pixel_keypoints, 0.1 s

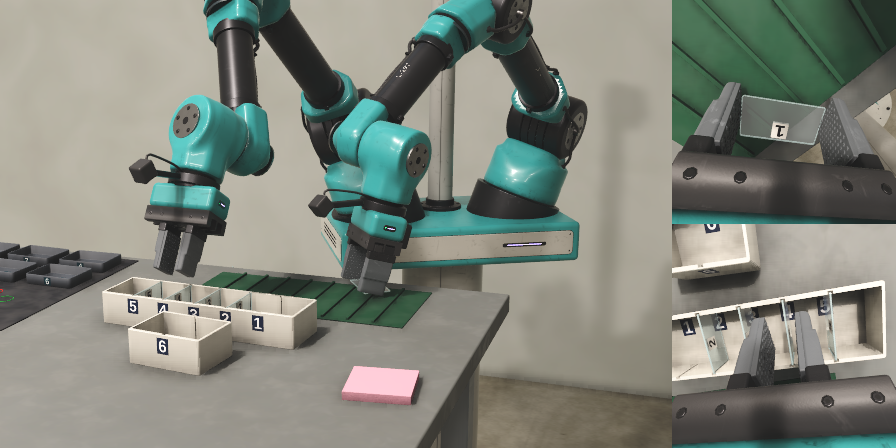R -211 53 1331, -19 95 -25, -93 -8 37, 22. L 40 80 1481, -25 96 13, -29 -20 93, 69. Camera 445, 0 -97 -24

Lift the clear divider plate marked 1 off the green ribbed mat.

R360431500353561500326556500 L548450496517557495536578500
